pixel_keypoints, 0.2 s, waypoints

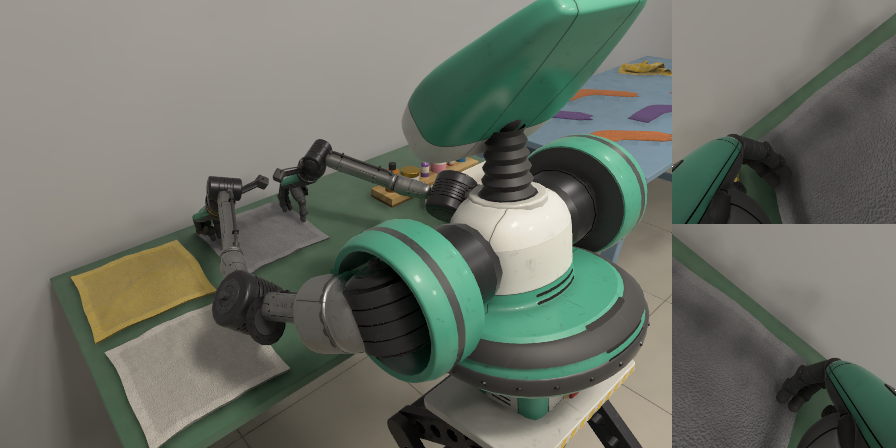R -112 -33 1320, 4 85 52, -62 -39 68, 60, tips 15 9 124, 24 84 125, 6 84 125, -10 40 66, -21 39 59. L -283 43 1210, 4 85 53, 62 40 -68, 59, tips 15 -10 124, 24 -84 126, 6 -84 125, -10 -40 66, -21 -39 60. Base. Camera 694, -4 -85 -53

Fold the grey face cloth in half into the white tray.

R454425504467494501449475506t500501500i500500500m500500500r500499499l500500500 L380467504394537506382519502t500499500i500501500m500501500l500500500 B500500500
